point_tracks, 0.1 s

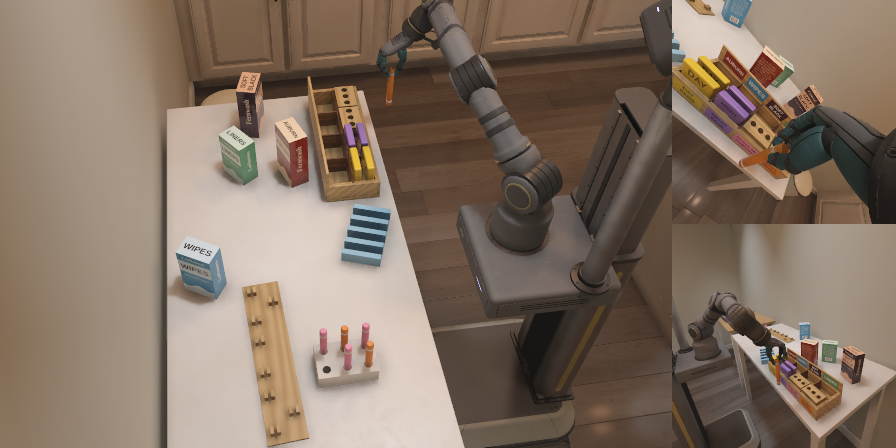R 146 -404 1869, -1 64 77, -99 10 -10, 9, tips 13 26 104, 19 47 105, 4 48 105. Base. Camera 1373, 1 -65 -76
0: (393.2, 32.5, 1.777)
1: (395.4, 70.5, 1.871)
2: (384.8, 71.4, 1.868)
3: (0.013, 0.026, 0.104)
4: (0.019, 0.047, 0.105)
5: (0.004, 0.048, 0.105)
base: (0.000, 0.000, 0.000)

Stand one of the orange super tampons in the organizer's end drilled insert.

0: (393.9, 32.6, 1.775)
1: (394.4, 70.7, 1.868)
2: (387.0, 71.3, 1.866)
3: (0.014, 0.037, 0.101)
4: (0.018, 0.041, 0.102)
5: (0.004, 0.043, 0.103)
base: (0.009, -0.010, 0.000)
